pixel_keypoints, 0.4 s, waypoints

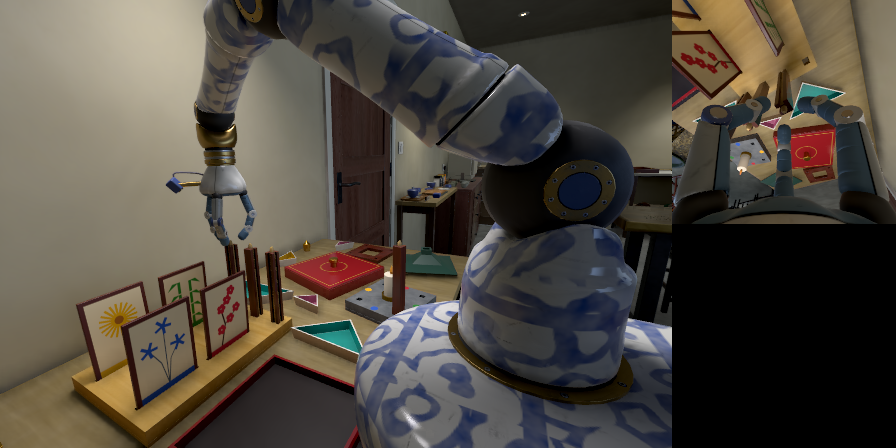R -230 24 645, 3 97 23, -1 -23 97, 36, tips 0 -26 147, 22 13 146, -22 13 147. Base. Camera 364, -3 -97 -23

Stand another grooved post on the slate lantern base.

R392503537394588542401574529t500500500i499500500m500500500
